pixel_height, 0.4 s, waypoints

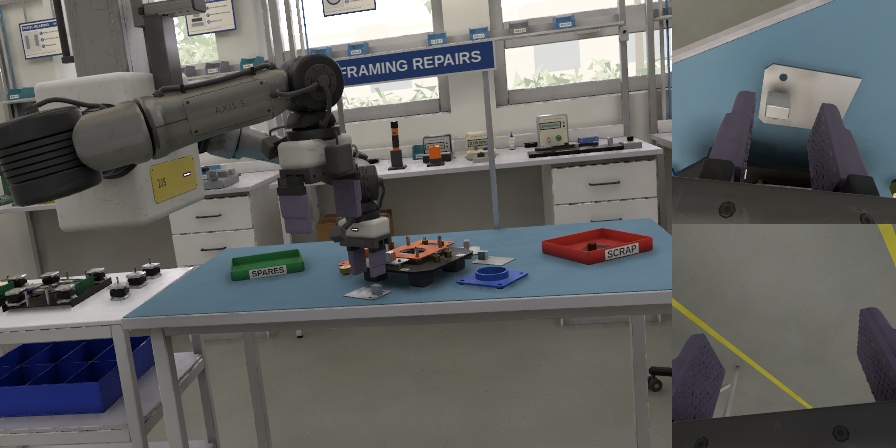R -34 155 935, 0 100 0, 63 0 78, 94. L 25 350 1406, -1 100 0, -74 0 67, 39. Base. Camera 412, -2 18 98, 99 12 0

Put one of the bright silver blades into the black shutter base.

R323215257500500500500 L376284022500500500500 B500500500
